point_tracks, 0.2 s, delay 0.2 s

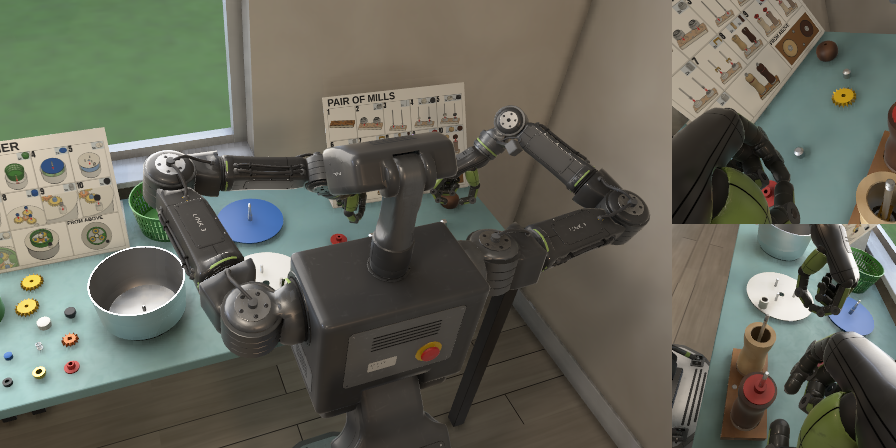R 265 -42 1349, -6 90 42, -100 -4 -4, 13, tips 17 27 106, 17 67 108, 6 44 74, -10 40 66, -21 40 59. L 54 -13 1374, 20 78 59, -32 62 -71, 0, tips 17 -40 107, 19 -52 108, 7 -43 74, -10 -40 66, -21 -39 59. Base. Camera 1079, 6 -74 -67
0: (459.1, 154.2, 1.298)
1: (458.6, 204.9, 1.350)
2: (444.3, 204.2, 1.349)
3: (0.017, 0.027, 0.106)
4: (0.017, 0.067, 0.108)
5: (0.006, 0.044, 0.074)
6: (-0.010, 0.040, 0.066)
7: (-0.021, 0.040, 0.059)
10: (348.8, 174.4, 1.304)
11: (357.2, 220.2, 1.367)
12: (359.7, 214.9, 1.382)
13: (0.017, -0.040, 0.107)
14: (0.019, -0.052, 0.108)
15: (0.007, -0.043, 0.074)
16: (-0.010, -0.040, 0.066)
17: (-0.021, -0.039, 0.059)
base: (0.000, 0.000, 0.000)

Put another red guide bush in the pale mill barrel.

0: (459.5, 154.4, 1.298)
1: (459.0, 205.0, 1.349)
2: (444.6, 204.3, 1.348)
4: (0.017, 0.066, 0.108)
5: (0.006, 0.044, 0.073)
7: (-0.022, 0.040, 0.059)
10: (345.0, 177.4, 1.323)
11: (353.6, 222.5, 1.386)
12: (356.1, 216.2, 1.403)
13: (0.017, -0.030, 0.106)
14: (0.018, -0.063, 0.108)
15: (0.006, -0.043, 0.074)
